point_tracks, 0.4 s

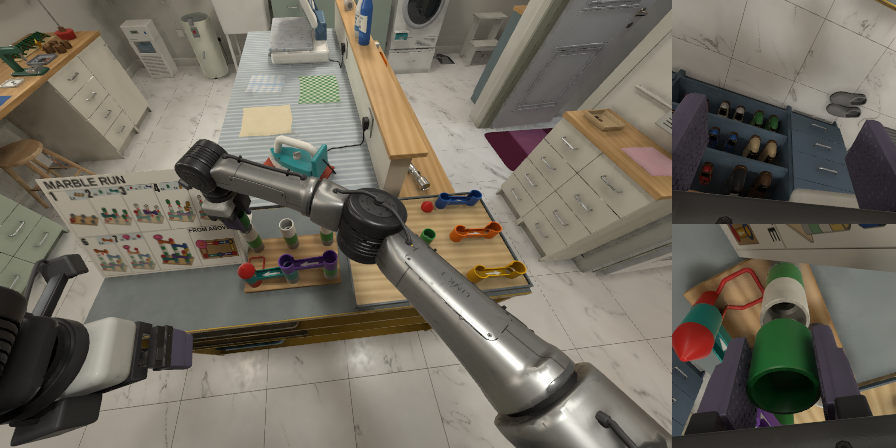R -246 -16 569, 0 54 84, 16 -83 53, 38. L -238 170 267, 0 54 84, 95 -26 17, 94. Base. Head -18 57. Camera 656, 0 -54 -84
0: (216.8, 184.4, 0.468)
1: (233.4, 226.3, 0.553)
2: (242.3, 207.6, 0.584)
10: (14.0, 365.2, 0.166)
11: (186.2, 348.7, 0.277)
12: (81.0, 383.6, 0.258)
base: (0.000, 0.000, 0.000)
head: (-0.313, 1.003)

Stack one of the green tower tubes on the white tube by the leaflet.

0: (218.0, 185.4, 0.471)
1: (235.0, 225.2, 0.560)
2: (242.3, 209.7, 0.585)
10: (14.0, 365.1, 0.166)
11: (186.2, 348.6, 0.277)
12: (81.2, 383.5, 0.258)
